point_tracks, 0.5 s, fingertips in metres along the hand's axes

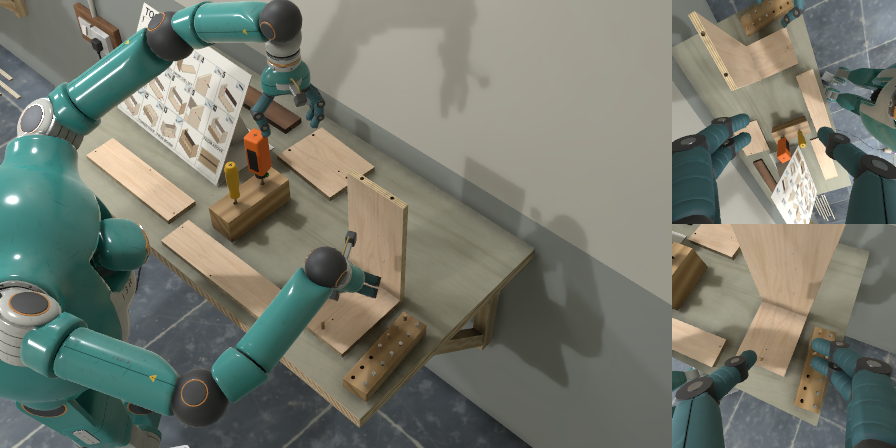R 28 113 1740, 19 17 97, 95 23 -23, 60, tips 0 -39 146, 12 38 147, -12 38 147. L -88 -188 1676, 2 65 76, -93 28 -22, 74, tips 0 46 145, 12 -45 147, -12 -45 147. Base. Camera 1605, -3 -65 -76
0: (337.8, 274.1, 1.624)
1: (330.0, 276.0, 1.749)
2: (369.1, 285.9, 1.731)
3 thumb: (0.000, -0.039, 0.146)
4 index: (0.012, 0.038, 0.147)
5 middle: (-0.012, 0.038, 0.147)
10: (284.2, 72.9, 1.585)
11: (264.4, 129.2, 1.666)
12: (311.8, 116.2, 1.687)
13 thumb: (0.000, 0.046, 0.145)
14 index: (0.012, -0.045, 0.147)
15 middle: (-0.012, -0.045, 0.147)
base: (0.000, 0.000, 0.000)

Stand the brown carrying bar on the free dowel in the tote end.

0: (338.6, 274.3, 1.625)
1: (330.7, 276.3, 1.750)
2: (369.8, 286.3, 1.732)
10: (285.1, 73.2, 1.586)
11: (265.2, 129.5, 1.666)
12: (312.7, 116.5, 1.687)
13 thumb: (0.000, 0.046, 0.146)
14 index: (0.012, -0.046, 0.147)
base: (-0.041, 0.051, -0.079)
